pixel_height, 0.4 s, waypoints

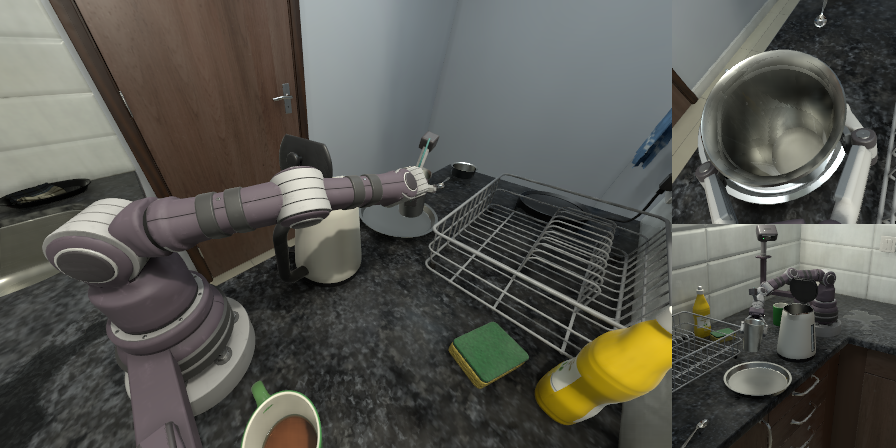R 179 249 471, 32 48 82, 94 -12 -31, 67. Camera 401, 0 60 80, 100 0 0

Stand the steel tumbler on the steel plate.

R402196122502503507491
